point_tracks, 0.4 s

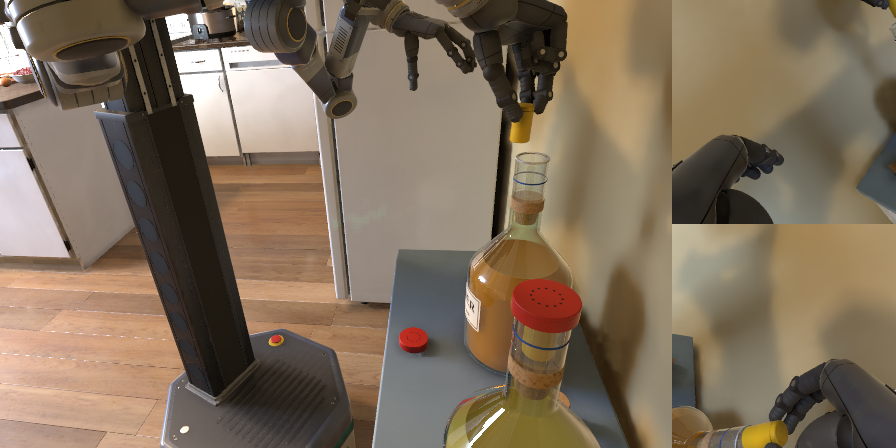R 217 -137 522, 31 92 24, 81 -39 44, 14, tips 15 32 124, 24 62 125, 7 60 125, -10 42 56, -22 42 51. L 202 -291 892, 35 90 27, -73 9 67, 96, tips 15 12 123, 21 -106 124, 4 -106 125, -13 -107 122, -28 -104 102. Base. Camera 1233, -9 -87 -48
0: (499.5, -3.5, 0.494)
1: (513.6, 108.7, 0.515)
2: (532.1, 100.5, 0.530)
3: (0.015, 0.032, 0.124)
4: (0.024, 0.062, 0.125)
5: (0.007, 0.060, 0.125)
6: (-0.010, 0.042, 0.056)
7: (-0.022, 0.042, 0.051)
10: (419.3, 12.9, 0.859)
11: (412.8, 83.7, 0.931)
12: (465.1, 65.6, 0.853)
13: (0.015, 0.012, 0.123)
14: (0.021, -0.106, 0.124)
15: (0.004, -0.106, 0.125)
16: (-0.013, -0.107, 0.122)
17: (-0.028, -0.104, 0.102)
base: (0.000, 0.000, 0.000)

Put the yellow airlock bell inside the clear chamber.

0: (512.8, -0.1, 0.488)
1: (530.7, 111.4, 0.511)
2: (541.6, 106.5, 0.520)
3: (0.016, 0.045, 0.121)
4: (0.023, 0.057, 0.124)
5: (0.006, 0.053, 0.122)
6: (-0.010, 0.042, 0.057)
10: (419.0, 12.9, 0.860)
11: (412.6, 83.7, 0.931)
12: (464.8, 65.6, 0.853)
